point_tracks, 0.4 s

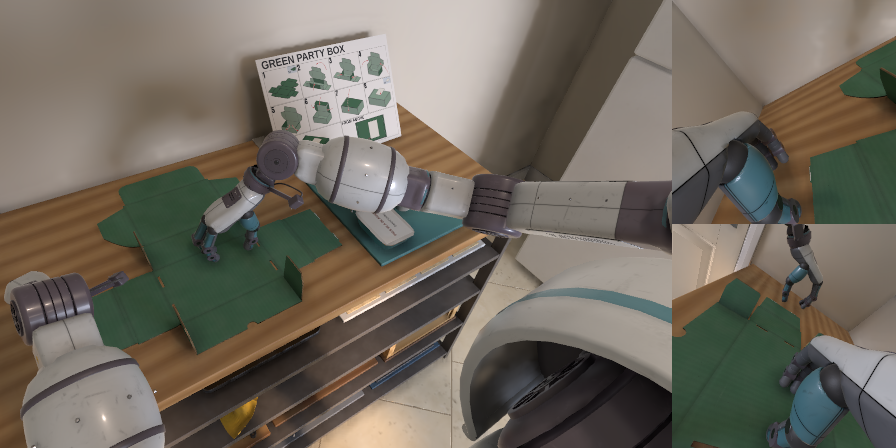R -233 53 998, -12 66 74, -90 24 -36, 55, tips 21 20 154, 30 96 154, 6 96 154. L -516 179 819, -23 64 74, 79 56 -24, 56, tips 21 -20 153, 30 -96 155, 6 -96 154. Base. Camera 1650, 9 -70 -71
0: (226.7, 209.9, 0.909)
1: (246.4, 242.5, 1.012)
2: (212.9, 251.3, 0.984)
3: (0.021, 0.020, 0.154)
4: (0.030, 0.096, 0.154)
5: (0.006, 0.096, 0.154)
10: (33.9, 286.3, 0.731)
11: (64.8, 334.4, 0.810)
12: (38.2, 308.8, 0.828)
13: (0.021, -0.020, 0.153)
14: (0.030, -0.096, 0.155)
15: (0.006, -0.096, 0.154)
base: (0.000, 0.000, 0.000)

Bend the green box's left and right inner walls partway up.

0: (226.9, 214.8, 0.917)
1: (246.5, 246.6, 1.020)
2: (213.3, 255.6, 0.993)
10: (39.7, 291.5, 0.743)
11: (69.0, 338.8, 0.822)
12: (42.8, 313.2, 0.840)
14: (0.030, -0.097, 0.155)
